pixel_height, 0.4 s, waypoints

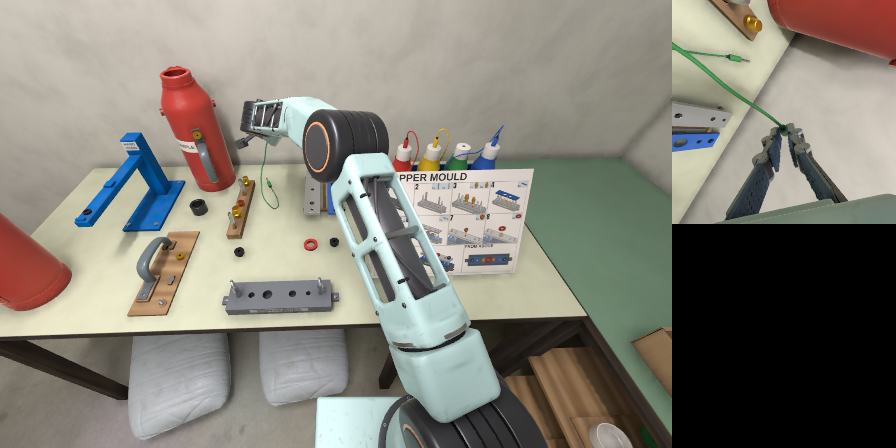R -203 458 838, -8 56 82, -76 -56 32, 13. Base. Head 0 47. Camera 694, 0 73 68, 100 0 0

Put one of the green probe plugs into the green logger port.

R269095350501523549487 B500500500
